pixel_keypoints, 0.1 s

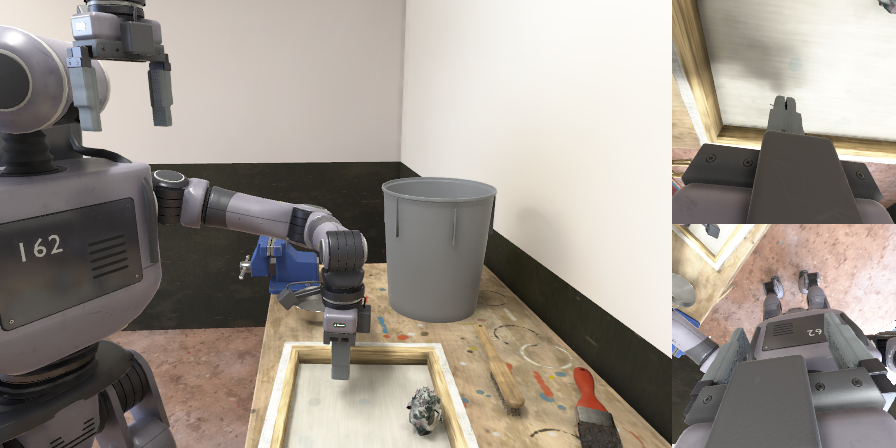R -270 -137 617, 0 96 27, -53 23 -82, 94. L 8 241 780, -2 96 27, -9 27 -96, 1. Camera 494, 0 -96 -27

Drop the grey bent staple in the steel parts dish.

L505610501503713504504705498
